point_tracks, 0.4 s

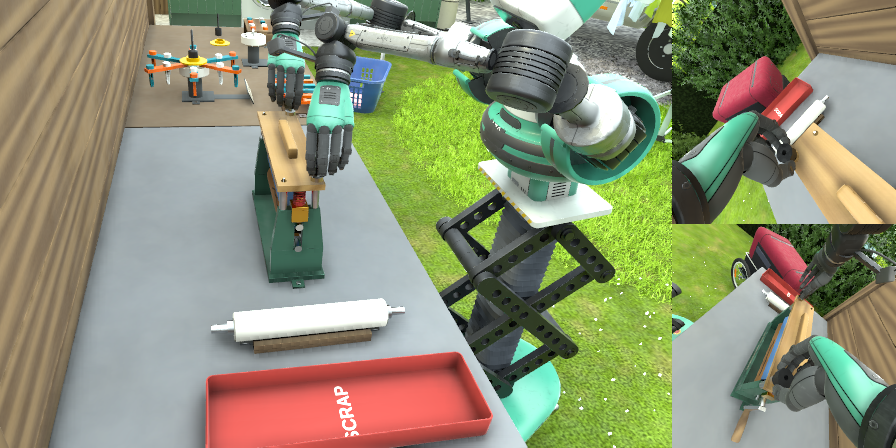R -95 -270 1162, -9 83 55, 15 56 -81, 23, tips 14 28 124, 21 65 125, 3 68 125, -13 60 121, -28 63 110. L -34 -105 920, -9 83 55, 4 -55 83, 24, tips 14 -29 124, 21 -68 125, 4 -67 125, -12 -64 122, -28 -66 109. Base. Camera 664, 8 -83 -55
0: (294.3, 44.2, 1.095)
1: (290.8, 96.2, 1.179)
2: (292.4, 103.4, 1.144)
3: (0.014, 0.028, 0.124)
4: (0.021, 0.065, 0.125)
5: (0.003, 0.068, 0.125)
6: (-0.013, 0.060, 0.121)
7: (-0.028, 0.063, 0.110)
10: (320.4, 95.9, 0.854)
11: (316.5, 156.8, 0.938)
12: (314.6, 168.3, 0.902)
13: (0.014, -0.029, 0.124)
14: (0.021, -0.068, 0.125)
15: (0.004, -0.067, 0.125)
16: (-0.012, -0.064, 0.122)
17: (-0.028, -0.066, 0.109)
base: (0.000, 0.000, 0.000)

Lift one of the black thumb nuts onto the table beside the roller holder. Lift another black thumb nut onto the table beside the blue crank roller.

0: (293.0, 40.3, 1.093)
1: (286.3, 94.4, 1.166)
2: (294.8, 98.2, 1.151)
3: (0.014, 0.039, 0.121)
4: (0.020, 0.058, 0.123)
5: (0.004, 0.061, 0.123)
10: (319.7, 91.6, 0.849)
11: (310.3, 155.7, 0.924)
12: (319.6, 162.5, 0.905)
13: (0.017, -0.042, 0.120)
14: (0.021, -0.064, 0.124)
15: (0.004, -0.062, 0.123)
17: (-0.028, -0.065, 0.109)
